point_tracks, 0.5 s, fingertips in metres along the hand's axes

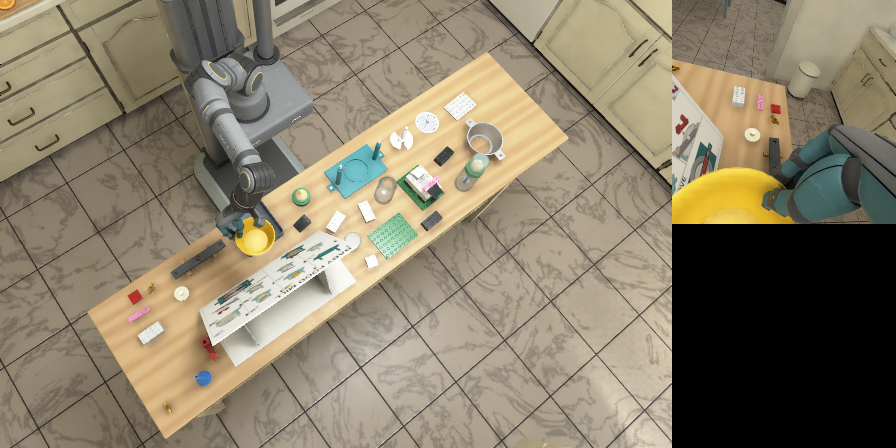R -251 29 1301, 15 57 81, -99 13 9, 0, tips 13 34 104, 18 45 105, 3 44 105. Base. Camera 1500, 7 -32 -95
0: (219.9, 206.3, 1.204)
1: (239.5, 233.8, 1.300)
2: (231.9, 234.9, 1.302)
3 thumb: (0.013, 0.034, 0.104)
4 index: (0.018, 0.045, 0.105)
5 middle: (0.003, 0.044, 0.105)
base: (0.000, 0.000, 0.000)

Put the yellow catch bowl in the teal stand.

0: (219.8, 206.1, 1.204)
1: (239.5, 233.7, 1.300)
2: (231.8, 234.7, 1.302)
3 thumb: (0.014, 0.047, 0.100)
4 index: (0.017, 0.038, 0.103)
5 middle: (0.004, 0.040, 0.103)
base: (-0.010, 0.156, -0.001)
